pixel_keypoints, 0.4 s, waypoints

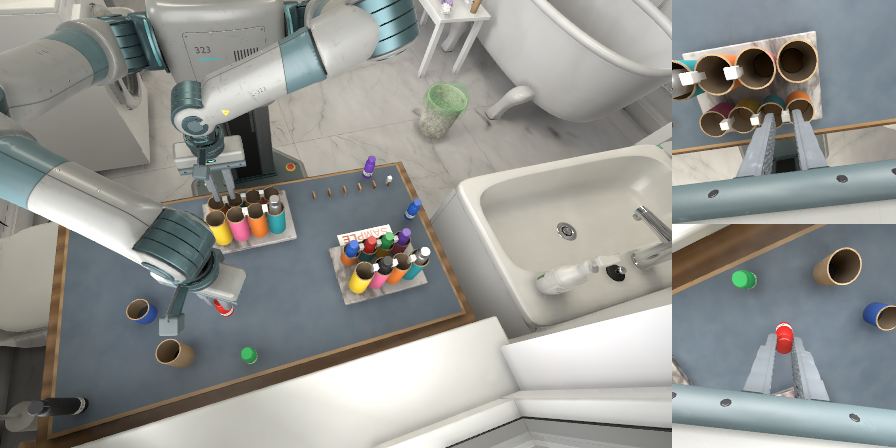R -224 148 622, -11 47 88, -96 -26 2, 21. L -267 -72 769, -11 47 88, -96 19 -22, 24. Base. Camera 778, 11 -47 -88

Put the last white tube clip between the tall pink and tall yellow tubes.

R348434495375491497359485496 L435372489431427492446423490 B500500500
